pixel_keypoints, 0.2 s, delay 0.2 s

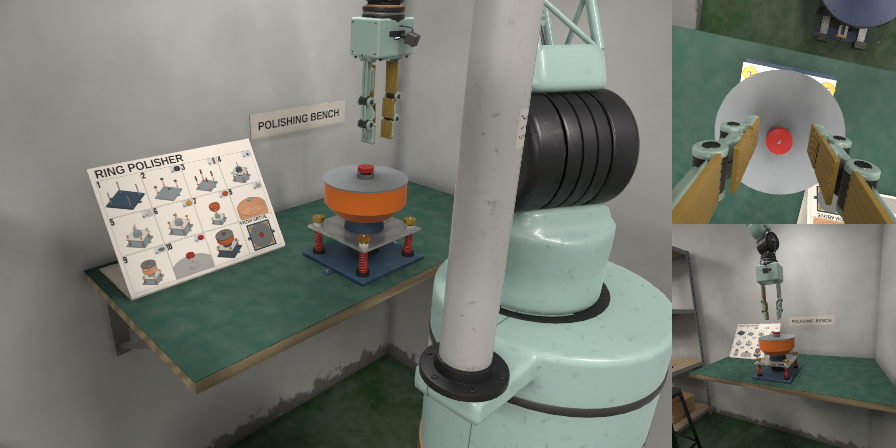R 96 -214 1233, -1 91 40, -70 28 -66, 54. Base. Camera 625, 1 -92 -39

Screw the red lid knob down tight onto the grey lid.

R551261479559341480538349479 B500500500
